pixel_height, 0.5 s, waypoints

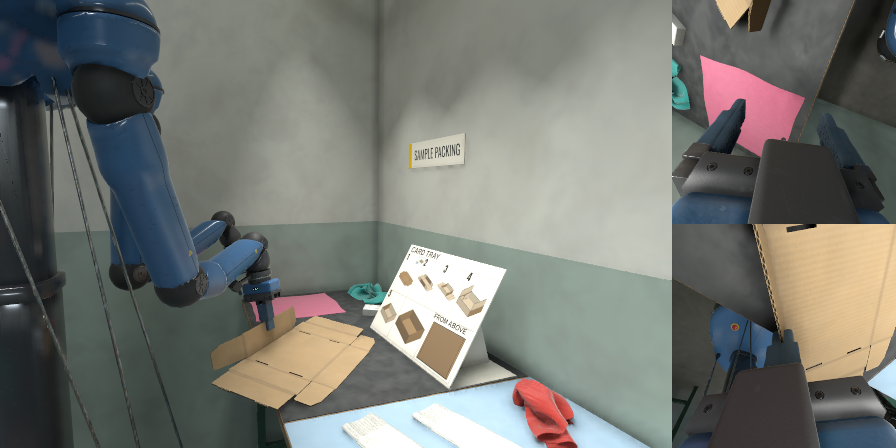R -188 383 1072, 17 98 -8, 89 -19 -41, 2. L -272 320 1298, 39 91 14, -85 41 -32, 94. Base. Camera 462, 0 10 100, 100 1 0

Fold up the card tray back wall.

R272321079500541500498 B500500500
